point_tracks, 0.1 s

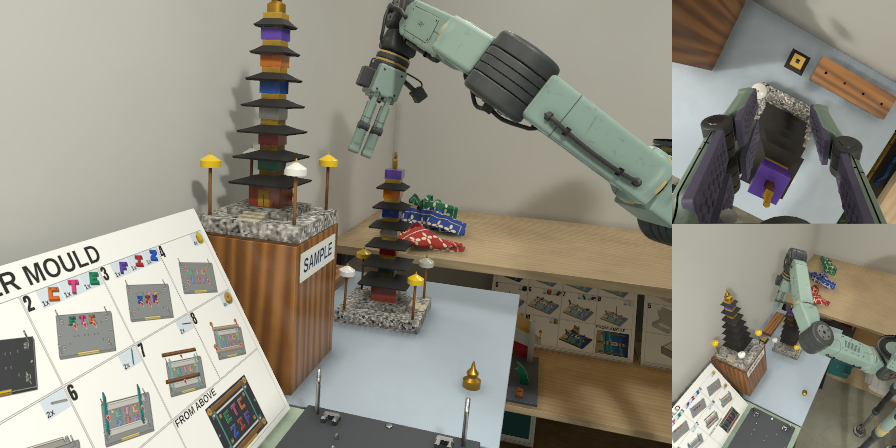R 44 -150 1152, -37 92 14, -17 -21 96, 40. Base. Camera 427, 5 -98 -21
0: (382.7, 82.0, 1.135)
1: (362.1, 144.5, 1.123)
2: (355.4, 141.6, 1.181)
base: (0.000, 0.000, 0.000)

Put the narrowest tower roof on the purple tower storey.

0: (362.2, 101.9, 1.153)
1: (350.4, 165.6, 1.138)
2: (337.2, 161.4, 1.192)
